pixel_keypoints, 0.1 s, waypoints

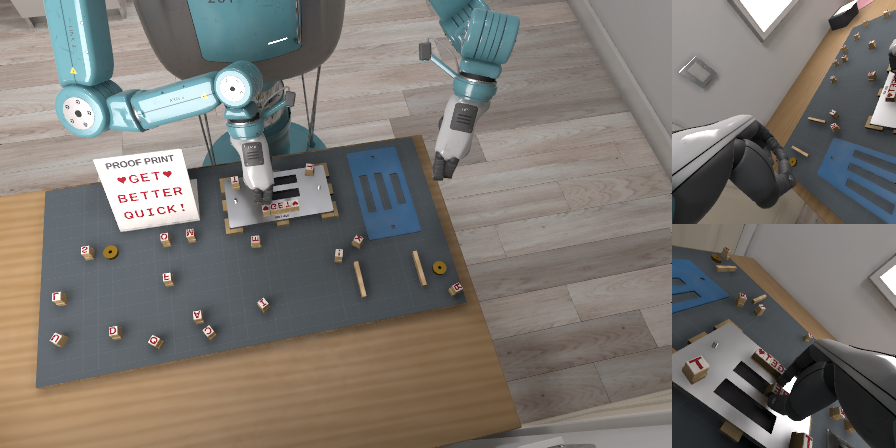R -139 -60 939, -5 42 90, 16 90 -41, 6, tips 16 32 124, 16 60 125, 7 45 63. L 175 -98 823, -5 43 90, 22 -88 43, 0, tips 17 -42 106, 19 -54 107, 7 -44 68. Base. Camera 876, 5 -43 -90

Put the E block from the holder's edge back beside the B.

R422403502428444502429464500t500497500i500504500m500500500 L619348500t500499500i500501499m500500499 B500500500
